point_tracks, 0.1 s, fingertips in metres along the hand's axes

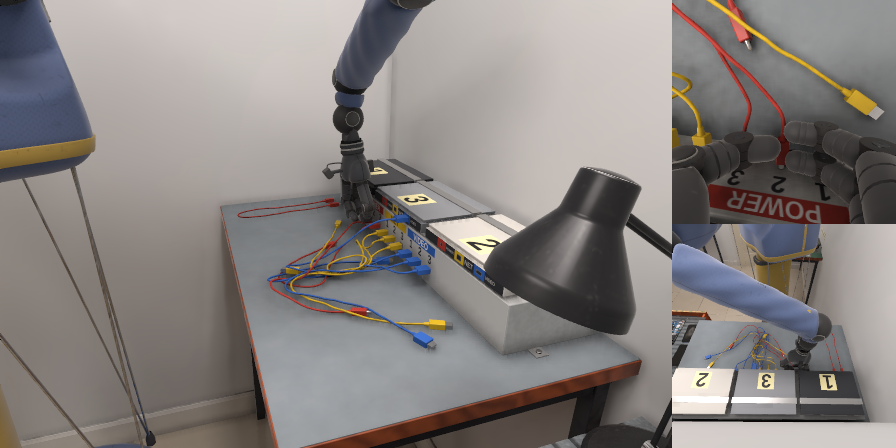R 67 -10 1193, 14 95 29, -31 -23 92, 3, tips 0 -15 156, 15 9 161, -15 12 161. Camera 464, -1 -93 -36
0: (354.7, 174.6, 1.158)
1: (362.2, 220.4, 1.182)
2: (359.0, 218.4, 1.203)
3 thumb: (0.000, -0.015, 0.156)
4 index: (0.015, 0.009, 0.161)
5 middle: (-0.015, 0.012, 0.161)

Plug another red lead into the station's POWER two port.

0: (355.9, 174.3, 1.159)
1: (363.2, 219.9, 1.184)
2: (360.4, 218.2, 1.203)
3 thumb: (0.000, 0.006, 0.142)
4 index: (0.015, -0.012, 0.144)
5 middle: (-0.015, -0.009, 0.147)
